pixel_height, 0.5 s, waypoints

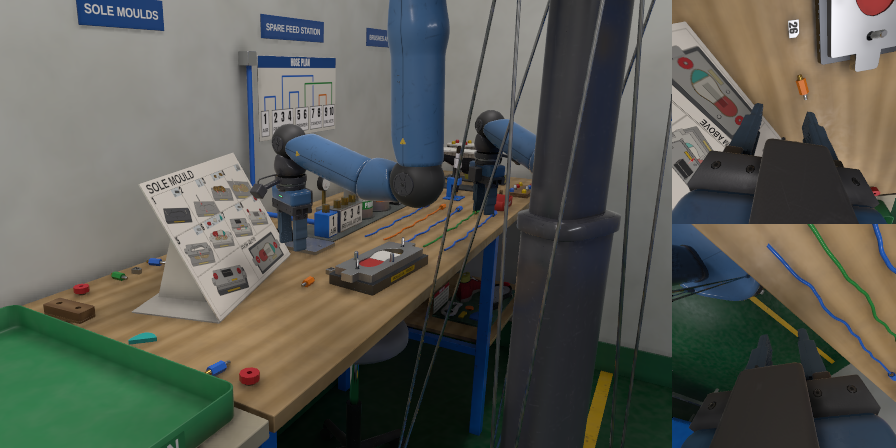R 401 364 1484, 0 100 1, -36 -1 93, 38. L -95 376 1213, 1 100 4, 54 3 -84, 56. Base. Camera 477, 0 27 96, 100 -1 0

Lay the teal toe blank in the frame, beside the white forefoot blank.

R483207113500500500500 L260242118502410500496 B500500500
